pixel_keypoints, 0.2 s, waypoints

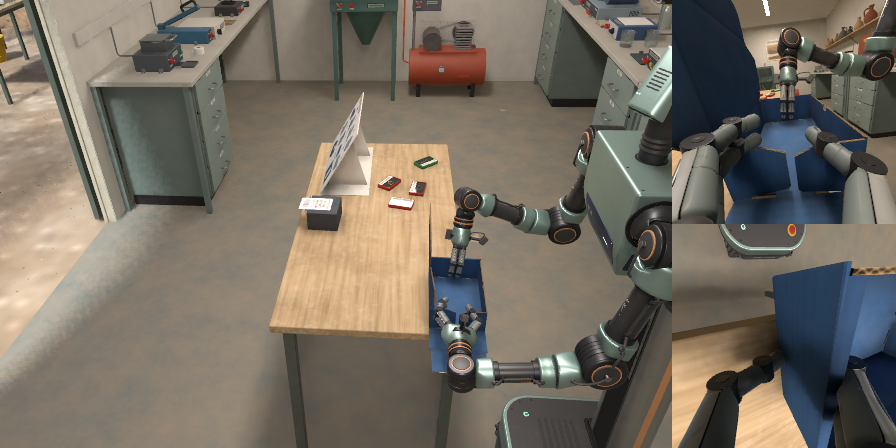R 370 151 1773, -14 97 21, -14 19 -97, 4, tips 0 -7 142, 12 14 145, -12 15 145. L 334 228 1552, 13 -57 81, 98 18 -3, 48, tips 0 32 145, 12 -34 147, -12 -32 146. Base. Camera 1955, -4 -83 -56

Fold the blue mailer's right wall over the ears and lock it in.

R622514503615569496616570502t500517491i500486494m500485494 L621673502632629502606622503t500502500i500501500m500499500 B500500500
